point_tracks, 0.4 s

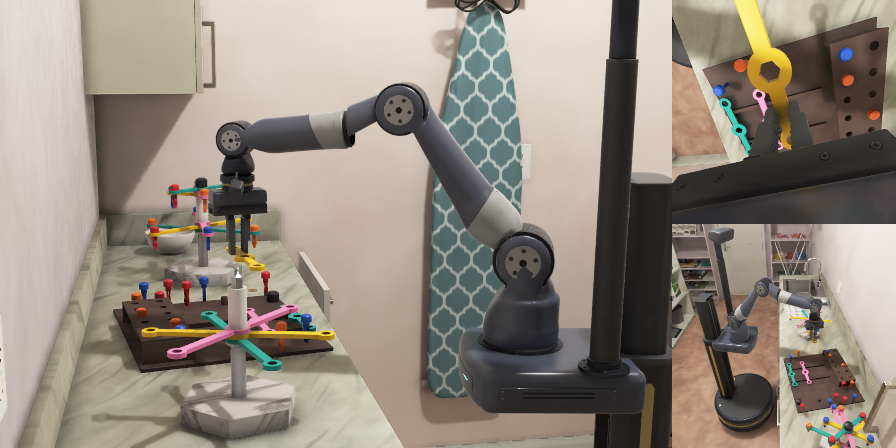R -199 50 1886, -1 98 19, -93 6 -36, 15. Base. Camera 633, 0 -98 -19
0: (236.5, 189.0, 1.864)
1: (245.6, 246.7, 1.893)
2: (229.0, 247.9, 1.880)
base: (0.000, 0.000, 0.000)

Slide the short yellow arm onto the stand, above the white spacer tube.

0: (230.5, 173.4, 1.765)
1: (236.6, 234.7, 1.791)
2: (226.5, 235.5, 1.783)
